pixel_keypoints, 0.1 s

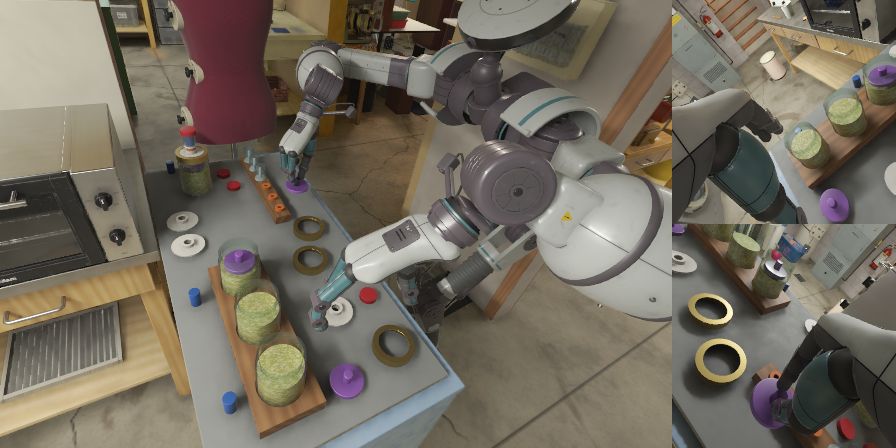R -110 -133 990, -11 75 65, -60 47 -65, 4, tips 22 39 153, 25 72 154, 9 54 80. L 45 117 518, -11 76 64, 96 -9 27, 119, tips 22 14 152, 30 -130 154, 6 -130 154. Camera 673, 11 -76 -64

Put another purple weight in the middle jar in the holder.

R459376442459435444455438449t501509498i501491497m500501499 L546529500572606500484628500
